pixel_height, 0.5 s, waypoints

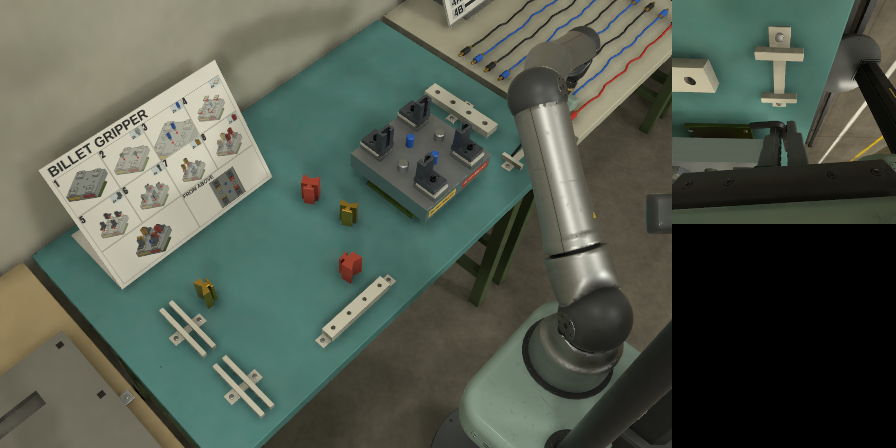R 439 1166 1045, -35 86 -37, 78 5 -62, 6. Base. Camera 1251, 0 82 57, 100 0 0

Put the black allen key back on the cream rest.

R532145033490512500494 B500500500
